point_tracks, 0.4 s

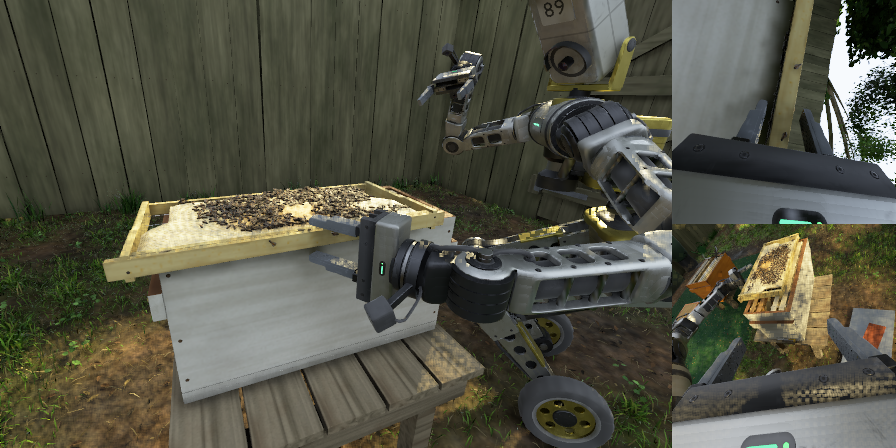R 295 -357 894, -59 68 -44, -68 -13 72, 110. L -23 22 443, -85 -21 49, 3 -93 -36, 45. Camera 466, 4 -93 -37
0: (457.2, 76.4, 0.947)
1: (461.6, 93.0, 0.848)
2: (419.2, 100.0, 0.941)
10: (399.7, 262.5, 0.384)
11: (318.8, 217.1, 0.431)
12: (318.5, 259.8, 0.454)

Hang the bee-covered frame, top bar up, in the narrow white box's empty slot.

10: (387.8, 258.4, 0.390)
11: (307.9, 215.1, 0.435)
12: (308.5, 257.4, 0.459)
